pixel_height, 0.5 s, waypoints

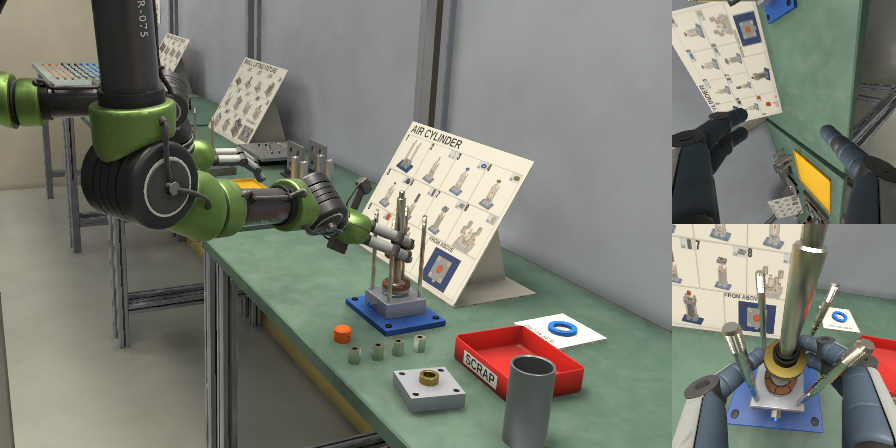R 122 445 1292, 79 47 40, 53 -19 -83, 37, tips 0 -28 145, 12 23 146, -12 29 146. L -163 382 1395, 68 56 48, -64 77 1, 80, tips 0 49 145, 12 -47 147, -12 -48 147. Base. Camera 569, 1 30 95, 100 -4 0

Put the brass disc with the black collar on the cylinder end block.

R400181245500500499486t500507498i500499499m500491498 L238191188500500500501t500500500i500500500m500500500 B500500500
